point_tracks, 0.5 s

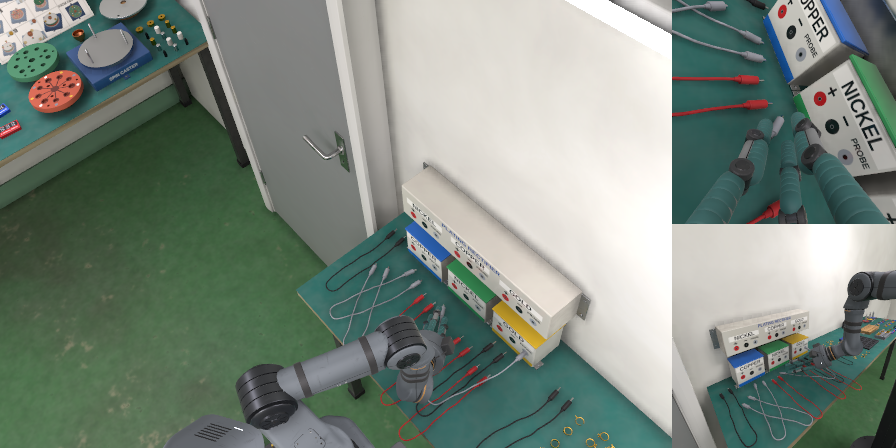R 270 246 1914, 30 -42 85, 2 -89 -45, 25. Base. Camera 2564, -14 -58 -80
0: (428.1, 341.1, 1.812)
1: (436.1, 322.7, 1.924)
2: (437.5, 308.6, 1.904)
base: (0.000, 0.000, 0.000)

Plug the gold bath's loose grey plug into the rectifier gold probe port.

0: (429.3, 338.5, 1.826)
1: (437.2, 320.4, 1.938)
2: (438.6, 306.4, 1.918)
